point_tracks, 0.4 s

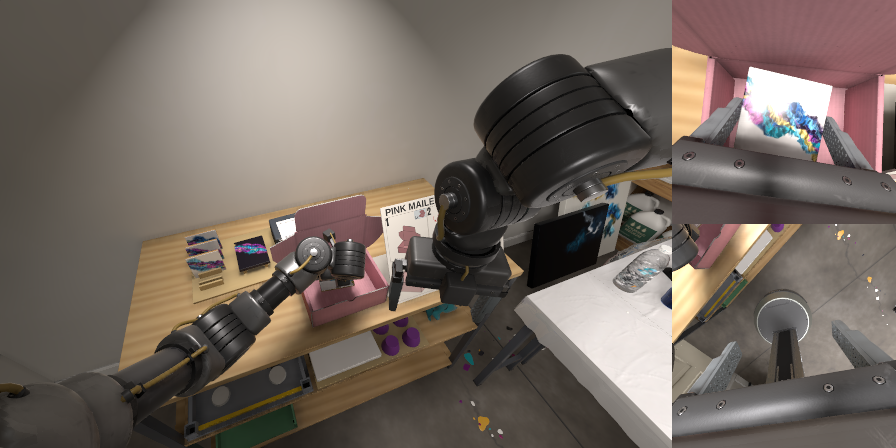R 146 123 415, 0 74 68, 99 10 -11, 110. L -4 141 803, -15 29 94, 97 -13 20, 95. Base. Camera 754, 0 -73 -68
0: (457.9, 252.0, 0.333)
1: (389.4, 299.9, 0.422)
2: (479.7, 312.1, 0.407)
10: (340.8, 266.0, 0.690)
11: (352.9, 269.0, 0.815)
12: (313.9, 275.7, 0.792)
base: (0.000, 0.000, 0.000)

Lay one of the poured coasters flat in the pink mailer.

0: (457.0, 252.0, 0.333)
1: (388.7, 300.0, 0.422)
2: (479.1, 312.1, 0.407)
10: (338.6, 275.8, 0.748)
11: (347.9, 278.8, 0.871)
12: (315.6, 289.2, 0.843)
